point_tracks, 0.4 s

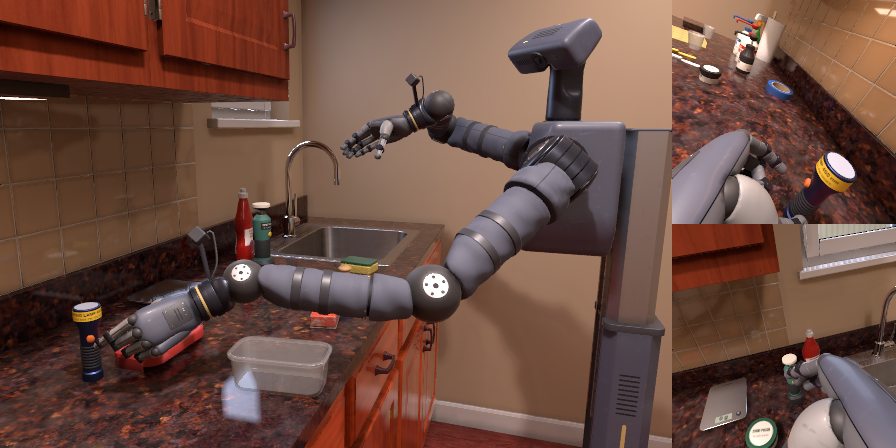R 63 -180 1274, -59 75 -29, -66 -24 71, 96, tips 15 -12 123, 21 106 124, 4 106 125, -13 107 122, -28 104 102. L -356 181 835, -83 41 37, 32 -18 93, 31, tips 15 -15 125, 15 -79 126, 7 -43 74, -10 -40 66, -21 -39 60. Camera 1329, 0 -98 -19
0: (387.8, 116.8, 1.309)
1: (377.3, 153.8, 1.232)
2: (344.6, 147.0, 1.315)
3: (0.015, -0.012, 0.123)
4: (0.021, 0.106, 0.124)
5: (0.004, 0.106, 0.125)
6: (-0.013, 0.107, 0.122)
7: (-0.028, 0.104, 0.102)
10: (167.9, 309.0, 0.790)
11: (125.9, 329.1, 0.858)
12: (103.4, 341.0, 0.811)
13: (0.015, -0.015, 0.125)
14: (0.015, -0.079, 0.126)
15: (0.007, -0.043, 0.074)
16: (-0.010, -0.040, 0.066)
17: (-0.021, -0.039, 0.060)

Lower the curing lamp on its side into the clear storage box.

0: (387.5, 116.8, 1.309)
1: (377.1, 153.8, 1.233)
2: (344.4, 147.1, 1.315)
10: (146.5, 319.6, 0.806)
11: (106.2, 338.8, 0.872)
12: (83.4, 350.9, 0.826)
13: (0.015, -0.016, 0.125)
14: (0.015, -0.078, 0.126)
16: (-0.009, -0.040, 0.066)
